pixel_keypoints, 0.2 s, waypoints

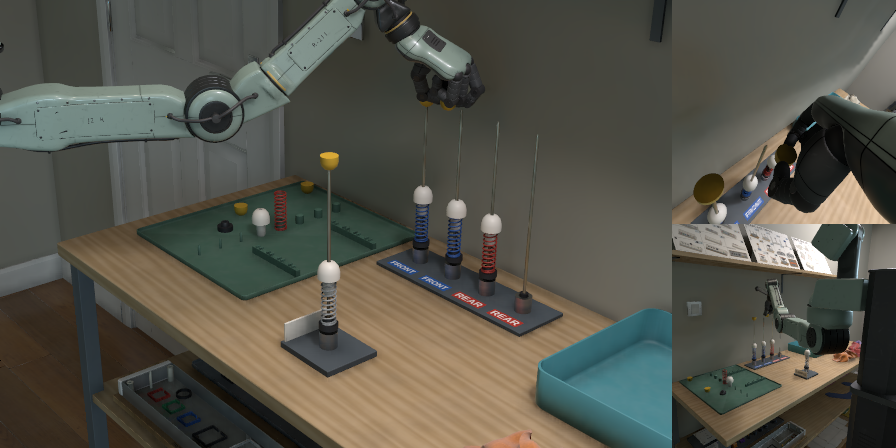R 203 -211 1938, 10 78 61, 90 19 -39, 12, tips 22 35 128, 23 76 130, 8 54 75, -13 52 68. Base. Camera 947, 1 -92 -40

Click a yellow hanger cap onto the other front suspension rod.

R617230497615316496626319498t502516493i503483492m500499500r500500500 B500500500
